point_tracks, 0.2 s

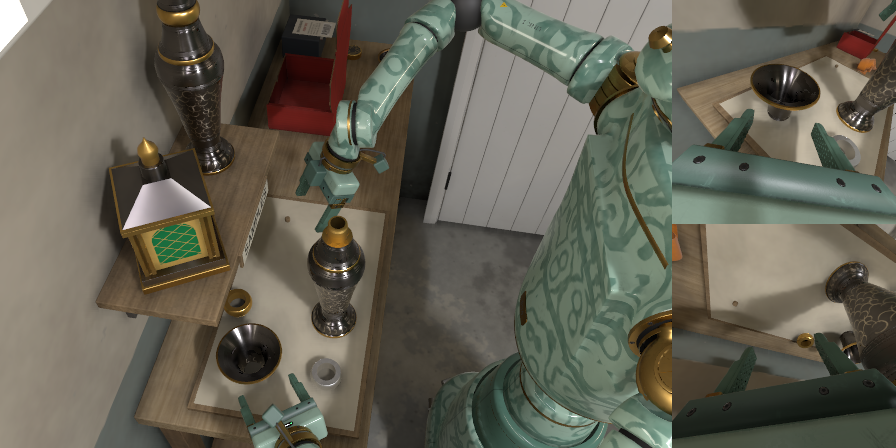R -45 -31 1077, -39 65 66, 43 76 -49, 82. L -114 288 971, -41 -38 83, 90 -33 29, 80. Base. Camera 1816, 2 -62 -78
0: (335.6, 161.3, 0.998)
1: (300.4, 187.3, 1.102)
2: (322.2, 227.4, 1.052)
10: (292.6, 441.2, 0.871)
11: (295.2, 379.8, 0.985)
12: (240.3, 404.5, 0.956)
base: (0.000, 0.000, 0.000)

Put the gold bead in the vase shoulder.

0: (334.8, 169.2, 1.027)
1: (288.4, 196.3, 1.110)
2: (326.1, 231.1, 1.091)
10: (287.7, 440.8, 0.871)
11: (291.8, 379.8, 0.985)
12: (236.5, 403.7, 0.957)
